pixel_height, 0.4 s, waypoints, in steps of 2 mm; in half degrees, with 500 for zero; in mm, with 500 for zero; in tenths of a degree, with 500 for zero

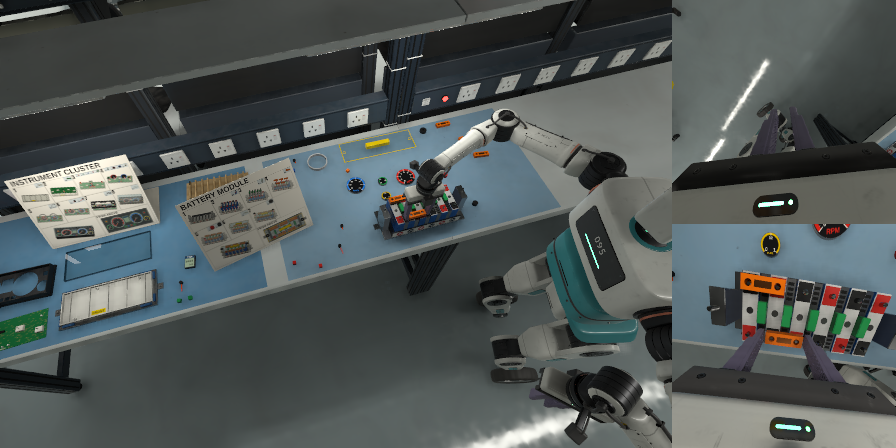R 270 1146 676, 0 100 1, 96 0 27, 73. L 457 940 44, 0 100 0, -88 0 48, 22. Base. Camera 2004, -3 87 48, 100 3 0

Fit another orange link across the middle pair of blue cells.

R419203450500500500500 L541397532 B500500500
